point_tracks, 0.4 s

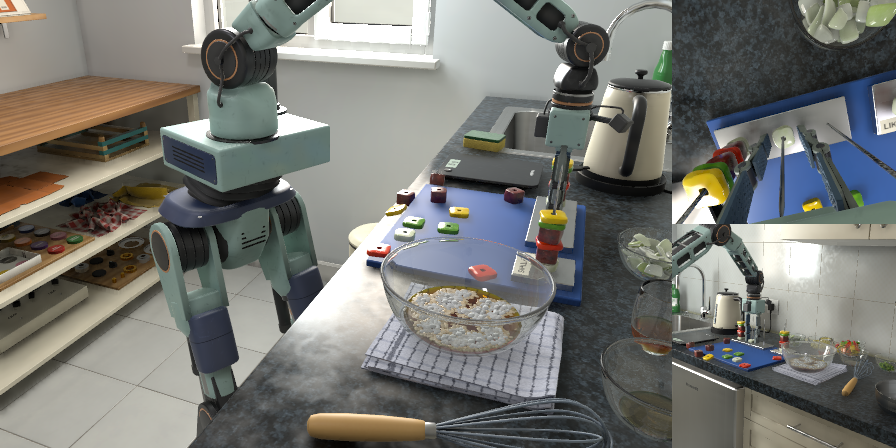R 387 -28 1034, 0 91 41, -38 38 -85, 48. Base. Camera 442, 0 -91 -41
0: (564.2, 141.5, 0.985)
1: (554.3, 200.4, 1.062)
2: (551.9, 214.0, 1.005)
base: (0.000, 0.000, 0.000)

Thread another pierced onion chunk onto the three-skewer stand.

0: (538.7, 121.3, 0.997)
1: (532.4, 181.1, 1.074)
2: (526.0, 193.1, 1.018)
